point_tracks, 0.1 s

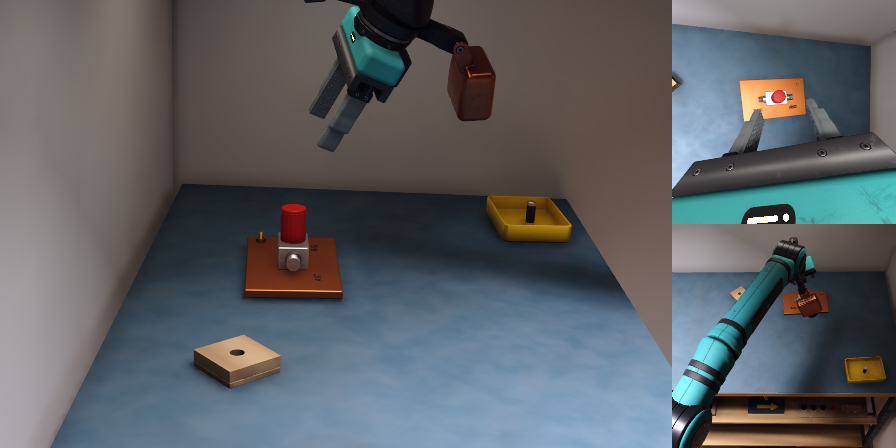R -12 -114 1260, -48 74 47, -15 -60 78, 60. Camera 1278, 4 -95 -32
0: (377.6, 34.3, 1.204)
1: (329.8, 140.8, 1.229)
2: (319.4, 103.1, 1.292)

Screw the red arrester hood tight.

done
